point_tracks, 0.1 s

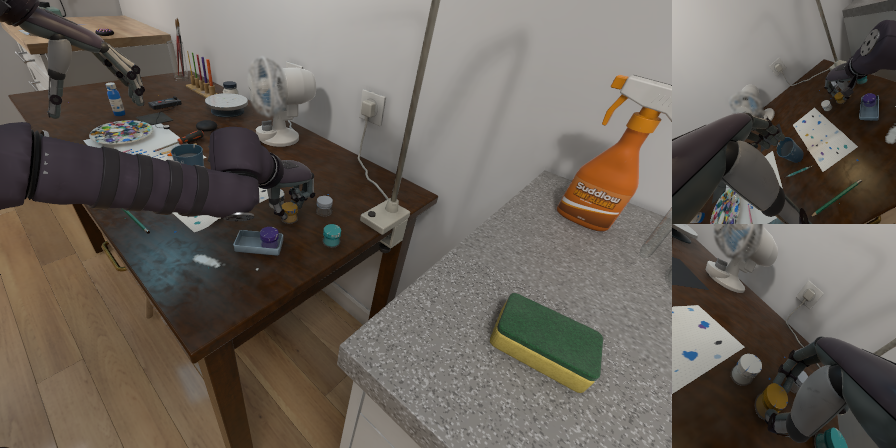R -100 -38 769, 5 66 75, 54 -65 53, 29, tips 15 16 139, 23 61 140, 6 59 139, -9 32 66, -22 32 60. L -425 -213 612, -7 79 61, -71 39 -59, 114, tips 15 24 137, 21 -109 141, 4 -109 141, -13 -110 136, -28 -111 118. Camera 485, 7 -79 -61
0: (281.4, 164.0, 0.679)
1: (283.5, 213.0, 0.756)
2: (296.9, 199.3, 0.783)
3: (0.015, 0.016, 0.139)
4: (0.023, 0.061, 0.140)
5: (0.006, 0.059, 0.139)
6: (-0.009, 0.032, 0.066)
7: (-0.022, 0.032, 0.060)
10: (70.2, 27.3, 0.539)
11: (52.2, 111.1, 0.573)
12: (136.4, 97.1, 0.652)
13: (0.015, 0.024, 0.137)
14: (0.021, -0.109, 0.141)
15: (0.004, -0.109, 0.141)
16: (-0.013, -0.110, 0.136)
17: (-0.028, -0.111, 0.118)

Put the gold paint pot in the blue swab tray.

0: (281.1, 158.7, 0.672)
1: (285.4, 206.6, 0.753)
2: (294.8, 197.0, 0.771)
3: (0.016, 0.026, 0.138)
4: (0.022, 0.054, 0.139)
5: (0.006, 0.054, 0.138)
6: (-0.009, 0.033, 0.063)
7: (-0.022, 0.033, 0.057)
10: (70.2, 27.4, 0.539)
11: (52.3, 111.1, 0.573)
12: (136.4, 97.0, 0.652)
